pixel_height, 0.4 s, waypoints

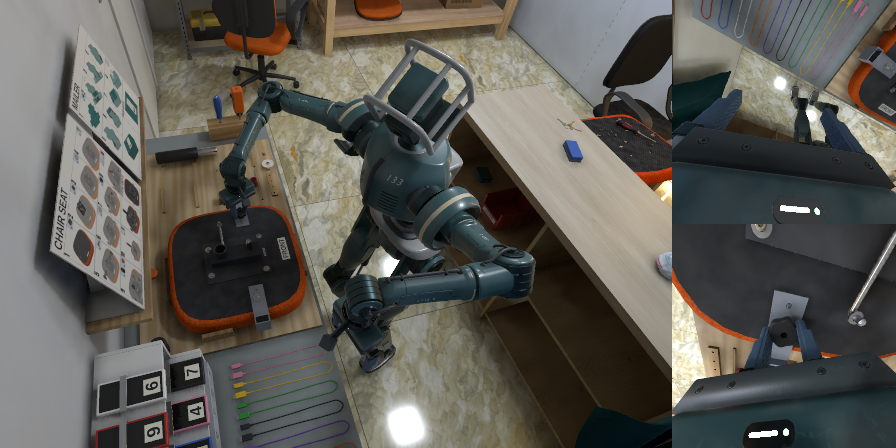R -249 1163 958, 0 100 0, -73 0 -68, 34. L 98 892 382, 0 100 0, -52 0 85, 110. Base. Camera 1277, 6 78 62, 100 -7 0

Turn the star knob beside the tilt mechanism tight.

R239211114500605500466 L351341385 B500500500
